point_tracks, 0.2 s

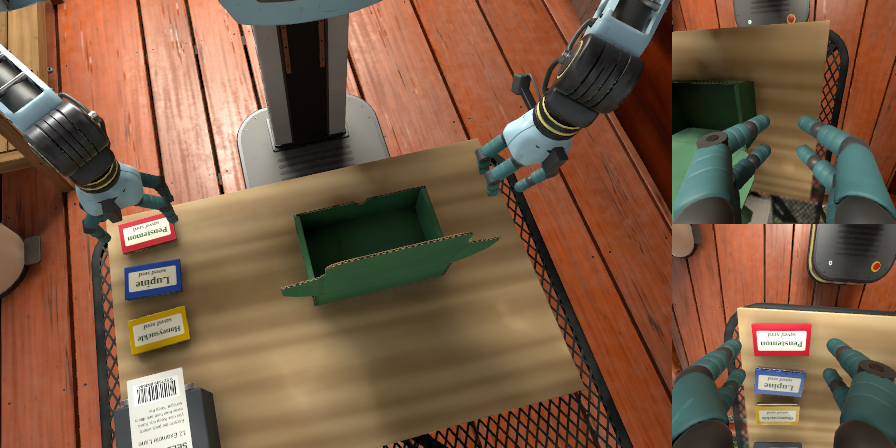R -314 -12 807, 1 40 92, 95 -29 12, 89, tips 19 -52 131, 19 53 131, -19 53 131, -19 -52 131. L 247 -70 759, -17 42 89, 96 -14 26, 28, tips 18 22 131, 19 -23 131, -19 -23 131, -19 22 131. Base. Camera 1560, 0 -40 -92
0: (102.5, 178.9, 0.697)
1: (100.1, 225.4, 0.801)
2: (169.1, 205.5, 0.814)
3: (0.019, -0.052, 0.131)
4: (0.019, 0.053, 0.131)
5: (-0.019, 0.053, 0.131)
6: (-0.019, -0.052, 0.131)
10: (546.7, 127.4, 0.652)
11: (517.0, 173.3, 0.765)
12: (488.3, 177.3, 0.753)
13: (0.018, 0.022, 0.131)
14: (0.019, -0.023, 0.131)
15: (-0.019, -0.023, 0.131)
16: (-0.019, 0.022, 0.131)
base: (0.000, 0.000, 0.000)

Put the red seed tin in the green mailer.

0: (102.2, 179.2, 0.698)
1: (98.6, 225.2, 0.802)
2: (168.1, 206.1, 0.815)
3: (0.019, -0.053, 0.131)
6: (-0.019, -0.053, 0.131)
10: (547.0, 127.9, 0.653)
11: (517.5, 173.7, 0.766)
12: (488.5, 177.7, 0.753)
13: (0.018, 0.023, 0.131)
14: (0.019, -0.022, 0.132)
16: (-0.019, 0.023, 0.131)
